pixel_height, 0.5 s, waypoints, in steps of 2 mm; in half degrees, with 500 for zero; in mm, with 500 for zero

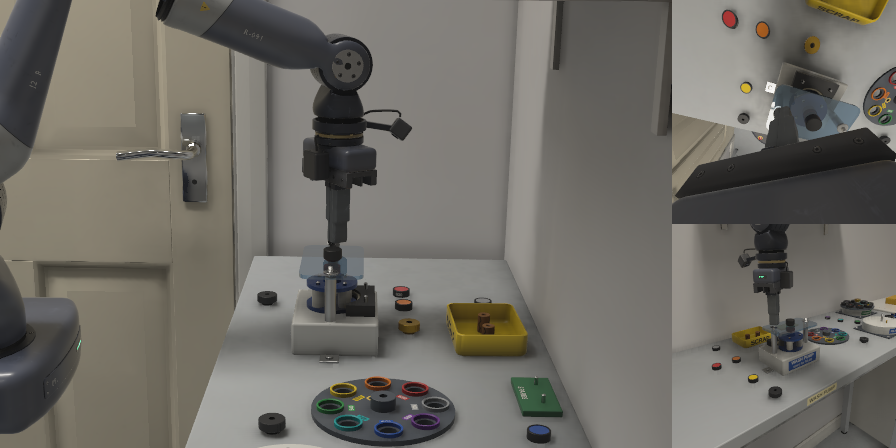R 5 361 1285, -1 100 -1, 53 0 -85, 0. Camera 1340, 0 26 97, 100 -1 0

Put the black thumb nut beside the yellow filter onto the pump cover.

R333230490
